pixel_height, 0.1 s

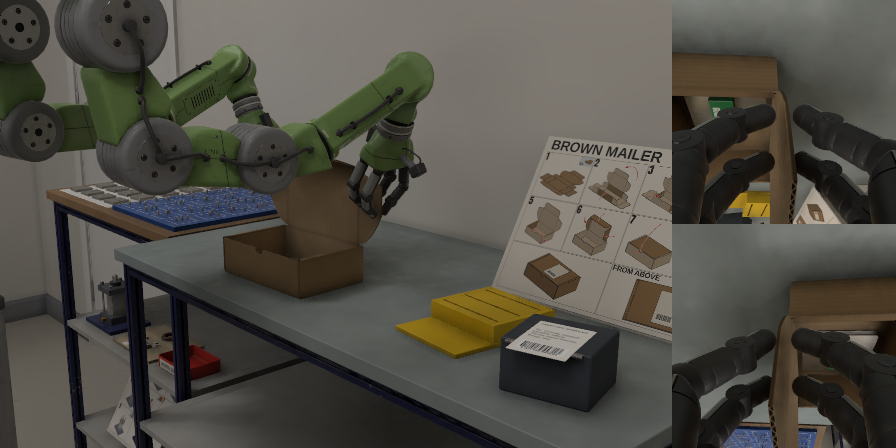R 64 309 1446, -21 91 37, -79 6 -61, 9, tips 18 -12 146, 18 13 146, -18 13 146, -18 -13 146. L -127 307 1662, 34 91 -25, 70 -7 71, 11, tips 19 13 147, 18 -14 146, -18 -14 146, -18 13 147. Base. Camera 462, 0 23 97, 100 1 0

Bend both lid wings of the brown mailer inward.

R371203153500503500493t500505500i500496500m500496500r500504500 L274181155499496499489t500490496i500514494m500514494r500486494 B500500500
